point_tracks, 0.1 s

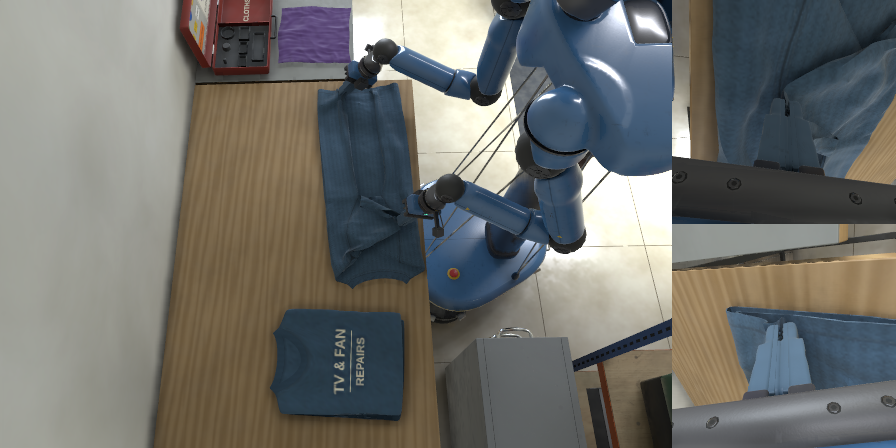R 26 -441 1789, -54 33 77, 84 17 52, 2. L 195 -12 1576, -44 36 82, -89 -10 -44, 2. Base. Camera 1499, -3 -39 -92
0: (364.2, 69.7, 1.697)
1: (340.1, 88.7, 1.783)
2: (345.7, 90.7, 1.795)
10: (425.7, 202.9, 1.478)
11: (398.7, 218.6, 1.572)
12: (405.0, 219.4, 1.581)
base: (0.000, 0.000, 0.000)

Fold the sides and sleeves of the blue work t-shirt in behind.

0: (364.1, 69.7, 1.697)
1: (339.7, 88.6, 1.783)
2: (346.0, 90.8, 1.796)
10: (425.8, 204.1, 1.485)
11: (399.1, 219.6, 1.579)
12: (404.8, 220.3, 1.588)
